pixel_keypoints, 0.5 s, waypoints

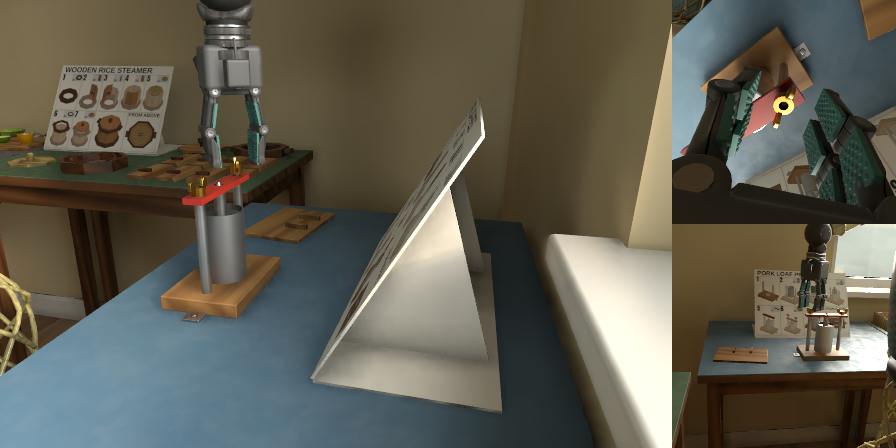R -148 -106 747, 0 95 32, 91 -13 40, 50. Base. Camera 329, 0 -95 -32

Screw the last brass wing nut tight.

R393264499391399473406385524 B500500500
